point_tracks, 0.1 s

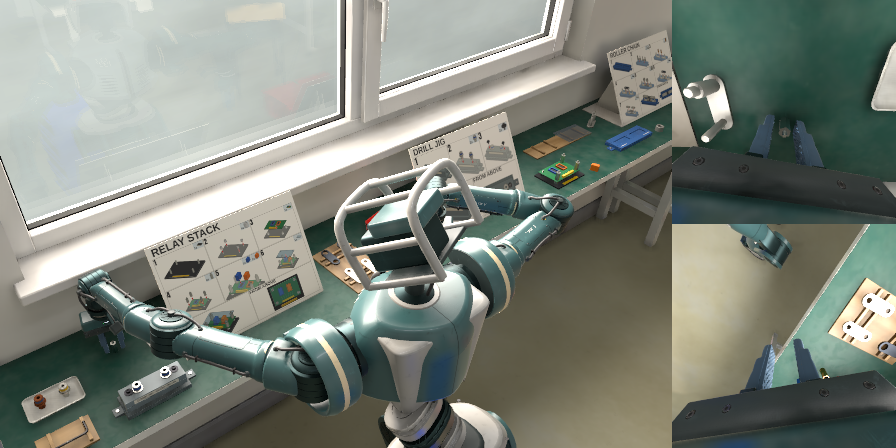R 249 82 1690, 0 79 62, -99 -10 13, 28. L -563 307 1575, -1 79 61, -90 26 -35, 28. Base. Camera 1229, 0 -79 -61
0: (430.7, 218.4, 1.616)
1: (435.2, 254.2, 1.686)
2: (417.6, 252.3, 1.693)
10: (102.4, 310.6, 1.502)
11: (103.3, 347.1, 1.567)
12: (122.6, 340.9, 1.583)
base: (0.000, 0.000, 0.000)

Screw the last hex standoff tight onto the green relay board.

10: (102.6, 310.6, 1.502)
11: (108.8, 345.4, 1.571)
12: (117.4, 342.6, 1.579)
